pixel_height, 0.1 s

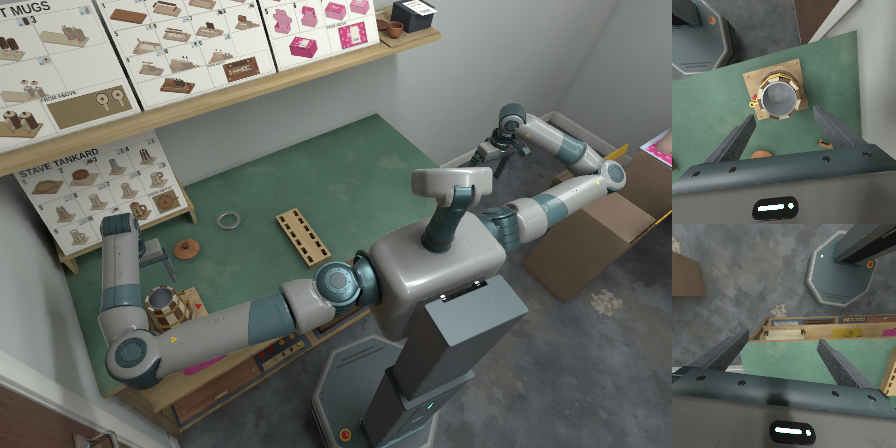R 563 930 962, 0 100 0, -91 0 -41, 128. L -486 1033 569, 0 100 -4, -88 -2 -48, 108. Base. Camera 1226, 4 78 62, 100 -6 0

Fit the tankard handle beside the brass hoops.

L148278189494449504500 B500500500
